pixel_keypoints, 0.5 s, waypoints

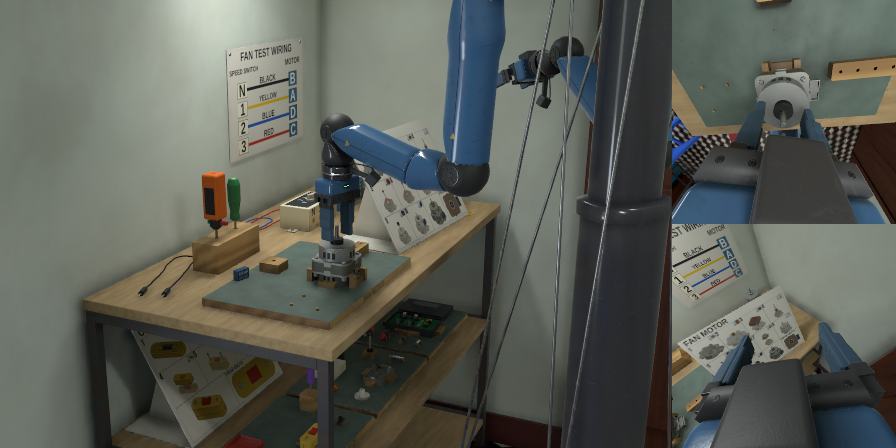R 423 -347 2232, -43 17 89, 88 -13 46, 94. L 2 17 1969, -1 96 29, 67 -21 71, 52. Base. Camera 713, 0 -96 -29

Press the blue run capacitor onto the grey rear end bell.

L476404495488479495465489495 B500500500
